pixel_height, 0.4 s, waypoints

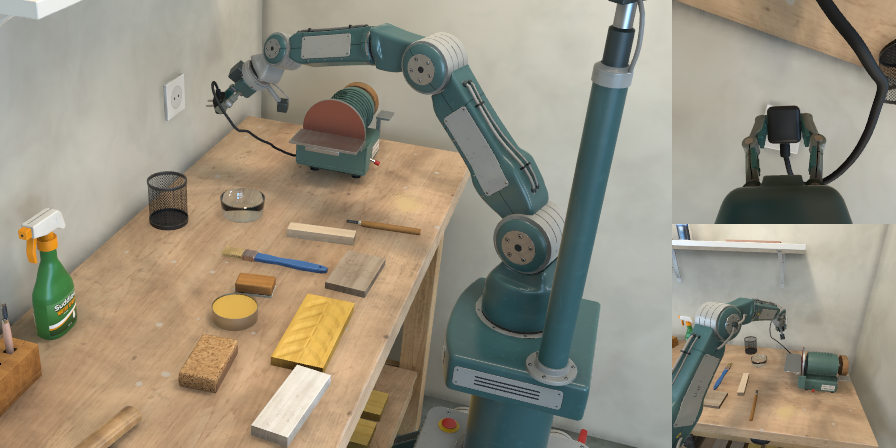R -211 727 1830, -67 70 26, -9 26 -96, 35. Base. Camera 926, 2 49 87, 100 -5 0

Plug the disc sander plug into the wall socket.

R213095214475521522491 B500500500
